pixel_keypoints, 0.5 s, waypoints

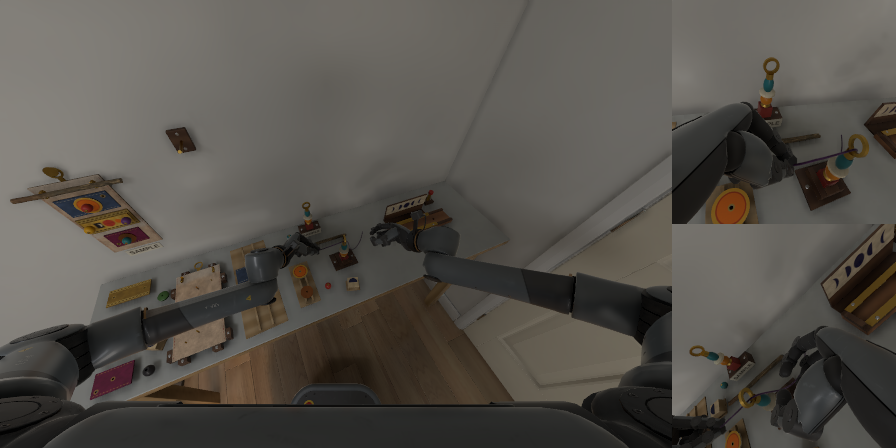R 110 44 719, -91 25 32, 22 -36 91, 6, tips 17 31 107, 25 62 109, 6 44 75, -13 40 67. L -68 87 741, 71 34 62, 31 64 -71, 0, tips 15 -42 123, 24 -49 125, 6 -45 63, -14 -42 56. Base. Head 0 50. Camera 729, 0 -64 -76

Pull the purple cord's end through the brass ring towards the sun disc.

R597510386555522446558514452t500500501i500500500m500500500r500500500 L435532522467553515465542524t504488496i499511495m500501501r500500500 B500500500 E501499
